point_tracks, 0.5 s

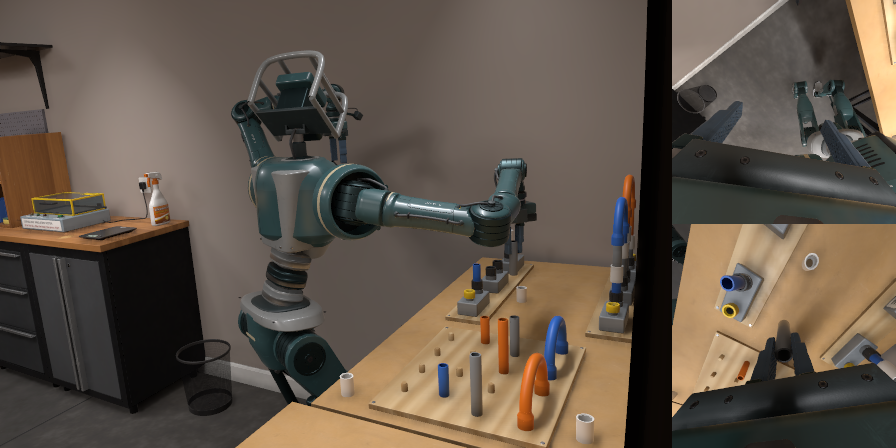R 470 66 1489, 8 98 19, 97 -12 21, 20. L 9 -217 1856, 8 98 20, 24 18 -95, 110. Base. Camera 585, -8 -98 -21
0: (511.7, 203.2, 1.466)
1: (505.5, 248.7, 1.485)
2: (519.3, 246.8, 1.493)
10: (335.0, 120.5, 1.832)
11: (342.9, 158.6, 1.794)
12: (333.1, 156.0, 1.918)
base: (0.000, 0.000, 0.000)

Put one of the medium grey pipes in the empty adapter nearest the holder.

0: (493.4, 194.3, 1.583)
1: (491.0, 236.2, 1.604)
2: (497.5, 235.3, 1.609)
10: (334.9, 120.6, 1.832)
11: (342.9, 158.7, 1.794)
12: (333.1, 156.2, 1.918)
